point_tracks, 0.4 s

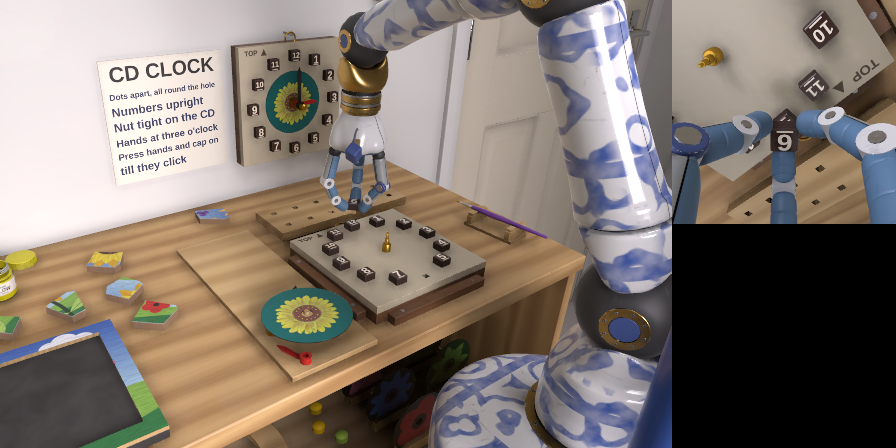R 29 -37 936, -4 88 47, -80 -31 51, 21, tips 0 -18 146, 16 9 146, -16 9 146. Base. Camera 489, 3 -89 -46
0: (358.0, 128.1, 0.880)
1: (363.9, 203.5, 0.925)
2: (343.1, 196.1, 0.946)
3: (0.000, -0.018, 0.146)
4: (0.016, 0.009, 0.146)
5: (-0.016, 0.009, 0.146)
base: (0.000, 0.000, 0.000)

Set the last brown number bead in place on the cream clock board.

0: (406.7, 144.7, 0.812)
1: (408.2, 222.1, 0.866)
2: (390.5, 220.7, 0.868)
3: (0.000, -0.013, 0.144)
4: (0.011, 0.006, 0.144)
5: (-0.012, 0.007, 0.144)
